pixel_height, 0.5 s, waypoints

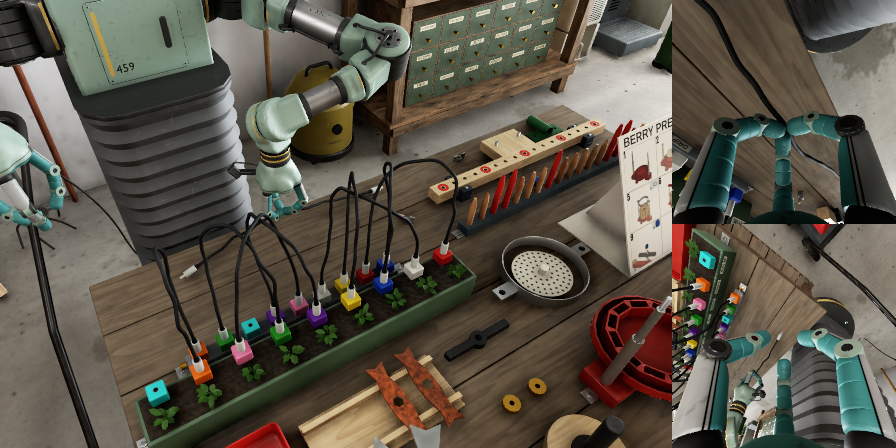R -448 504 539, 18 98 -2, -56 12 82, 37, tips 0 -26 147, 23 14 147, -23 13 147. L -120 740 792, 1 100 0, -46 0 89, 2, tips 0 12 132, 5 -4 132, -6 -5 131. Base. Camera 802, 0 70 72, 100 0 0

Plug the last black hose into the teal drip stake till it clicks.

R039212299500483502499t500500500i500500500m499501501 L266177181500500500498t500493496i492506494m506505495 B500500500
